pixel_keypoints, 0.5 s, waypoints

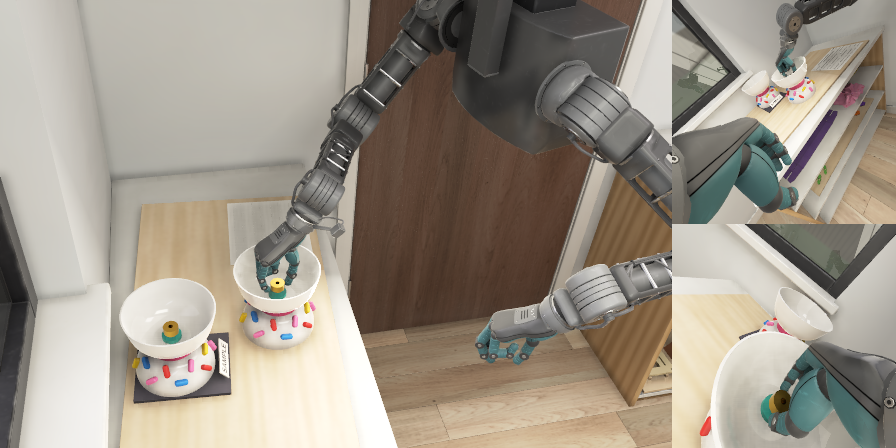R -123 124 1509, -4 78 63, -89 25 -38, 20, tips 15 22 124, 16 69 125, 6 45 70, -11 42 62. L 298 232 1278, -4 77 63, 97 17 -15, 30, tips 15 -25 124, 23 -69 126, 6 -69 125, -10 -40 66. Base. Camera 1183, 4 -78 -63

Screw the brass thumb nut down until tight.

R440522500445585498435589503t489517500i511483498m500500499r500500499 L680623500682698500650689500t500500500i500499500m500499500r500500500 B500500500
